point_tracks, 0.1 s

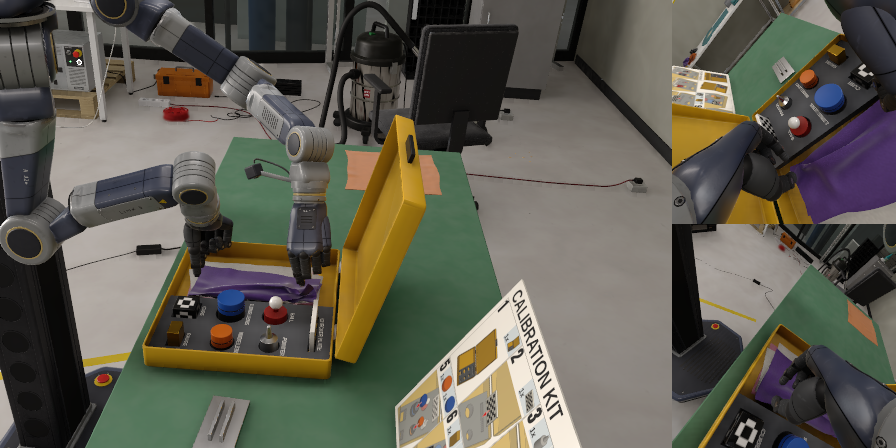R -253 76 1211, -10 92 38, 5 -37 93, 9, tips 15 30 124, 15 64 126, 7 44 74, -10 40 66, -21 39 59. L -62 91 1209, 2 77 64, 5 -64 77, 9, tips 15 -30 124, 15 -64 126, 7 -44 75, -9 -40 66, -21 -39 60. Base. Camera 771, 6 -86 -50
0: (199.7, 203.5, 1.166)
1: (196.5, 267.3, 1.198)
2: (200.2, 260.6, 1.224)
3: (0.015, 0.030, 0.124)
4: (0.015, 0.064, 0.126)
5: (0.007, 0.044, 0.074)
6: (-0.010, 0.040, 0.066)
7: (-0.021, 0.039, 0.059)
10: (297.5, 222.4, 1.132)
11: (302.0, 266.9, 1.220)
12: (300.6, 277.8, 1.198)
13: (0.015, -0.030, 0.124)
14: (0.015, -0.064, 0.126)
15: (0.007, -0.044, 0.075)
16: (-0.009, -0.040, 0.066)
17: (-0.021, -0.039, 0.060)
base: (0.000, 0.000, 0.000)

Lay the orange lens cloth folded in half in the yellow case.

0: (200.1, 202.4, 1.167)
1: (196.8, 266.2, 1.199)
2: (200.5, 259.5, 1.225)
3: (0.015, 0.029, 0.124)
4: (0.015, 0.065, 0.126)
7: (-0.021, 0.040, 0.059)
10: (297.5, 221.1, 1.133)
11: (302.0, 265.7, 1.221)
12: (300.5, 276.6, 1.199)
13: (0.015, -0.029, 0.124)
14: (0.015, -0.064, 0.125)
15: (0.006, -0.044, 0.074)
17: (-0.021, -0.039, 0.059)
